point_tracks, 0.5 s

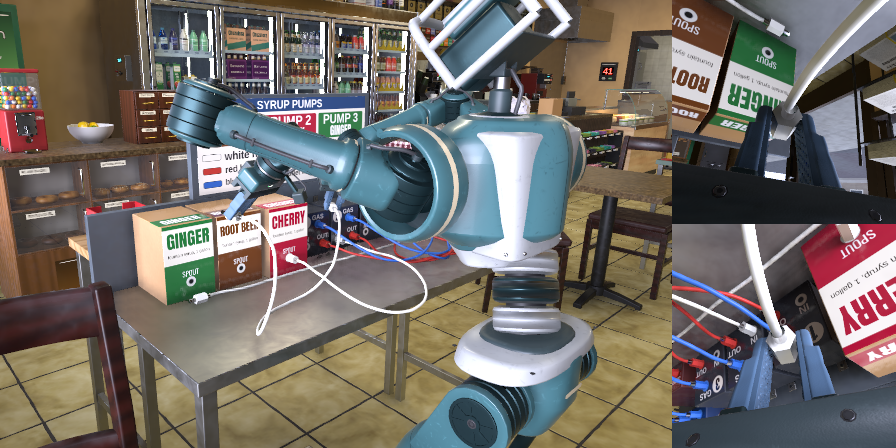R -9 -51 1406, -23 65 72, -96 -1 -30, 21. L -216 -25 1133, -62 66 43, -43 18 -89, 21. Base. Camera 1326, 2 -96 -27
0: (342.7, 171.0, 1.319)
1: (339.2, 203.9, 1.412)
2: (324.3, 203.5, 1.400)
10: (265.5, 172.0, 1.081)
11: (228.1, 212.8, 1.115)
12: (239.7, 209.7, 1.151)
base: (0.000, 0.000, 0.000)

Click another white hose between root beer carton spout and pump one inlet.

0: (351.8, 181.9, 1.361)
1: (335.6, 213.5, 1.441)
2: (329.5, 213.8, 1.429)
10: (279.1, 196.2, 1.152)
11: (255.4, 233.3, 1.215)
12: (262.0, 231.5, 1.230)
